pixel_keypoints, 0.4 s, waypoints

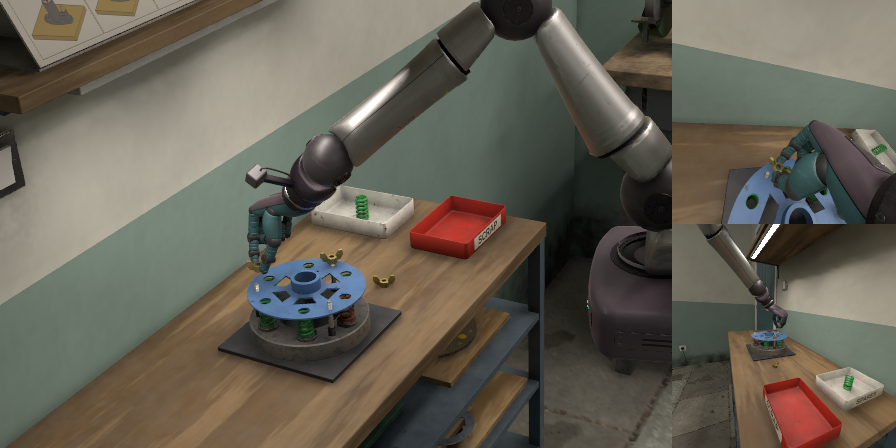R -123 59 1798, -20 94 28, -51 -35 79, 5, tips 15 30 124, 17 55 126, 7 44 64, -9 41 58, -21 40 52. Camera 1815, -8 -89 -44

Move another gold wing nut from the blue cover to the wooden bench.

R466406543452509546448502545t502507499i500494498m500501500r499502500l500501499
